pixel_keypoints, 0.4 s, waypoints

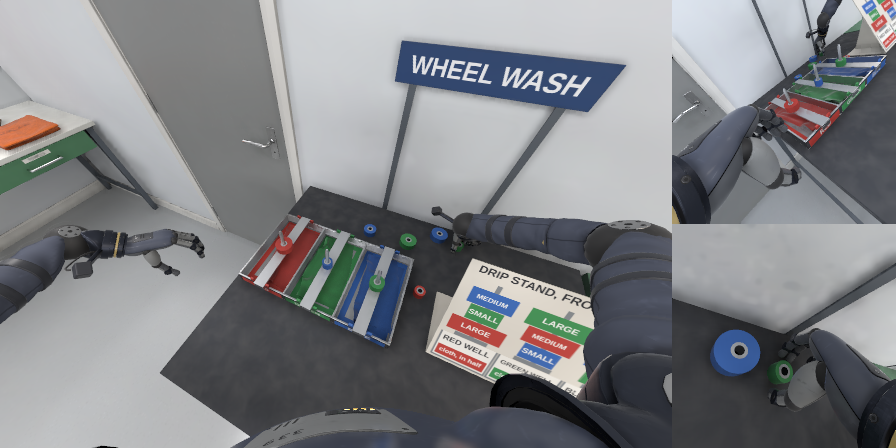R 446 77 846, 5 68 73, 76 -50 42, 50, tips 15 14 124, 24 79 125, 6 79 125, -10 40 67, -21 39 60. L -402 104 630, 35 64 68, -75 63 -20, 60, tips 15 -9 124, 21 -84 125, 4 -84 125, -13 -84 122, -27 -86 109. Base. Head -8 50. Camera 716, 0 -64 -77

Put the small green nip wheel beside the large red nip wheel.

R633496501616537503625523498t500505500i500495500m500495500r500500500l500500500 L312516500340570501364542499t500500500i500500500m500500500r500501500l500501501 B500500500
